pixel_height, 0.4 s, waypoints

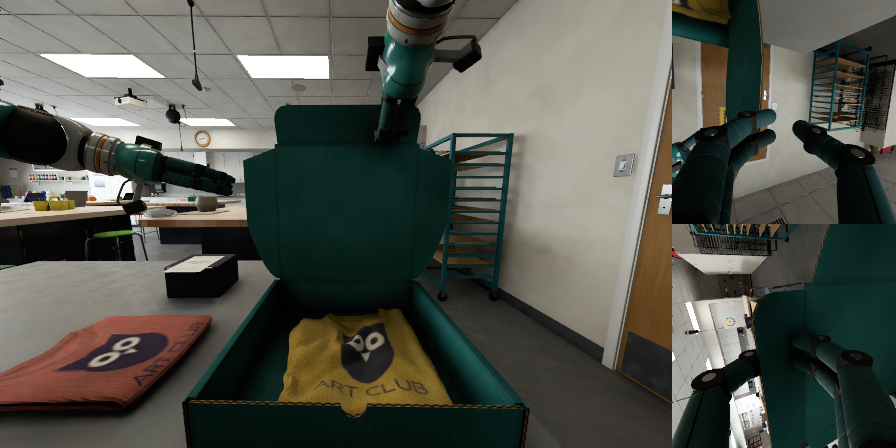R 83 -116 394, 2 37 93, 0 93 -37, 19, tips 0 -20 147, 12 16 147, -12 16 146. L -211 -14 427, 84 26 47, -49 0 87, 16, tips 0 17 146, 12 -16 146, -12 -16 146. Base. Head -3 8. Camera 240, 0 14 99, 100 0 0

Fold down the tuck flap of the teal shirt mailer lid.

R385126347525500499484t500508497i500497499m500498499 L223184254500500500499t500500500i500500500m500500500
